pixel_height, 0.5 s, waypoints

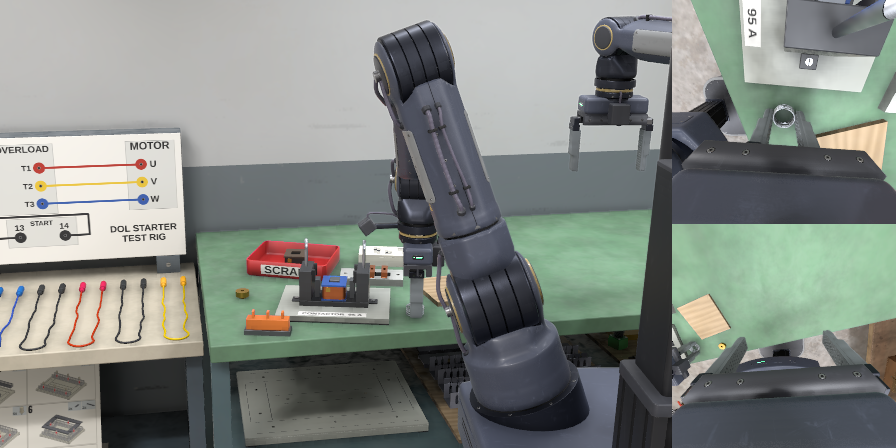R 488 339 1524, 0 100 0, 100 0 3, 110. L 140 561 1392, 1 100 0, 8 0 100, 32. Base. Camera 577, 0 29 96, 100 0 0

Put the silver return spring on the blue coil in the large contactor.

R606163238500500500500 L415291041500500500497
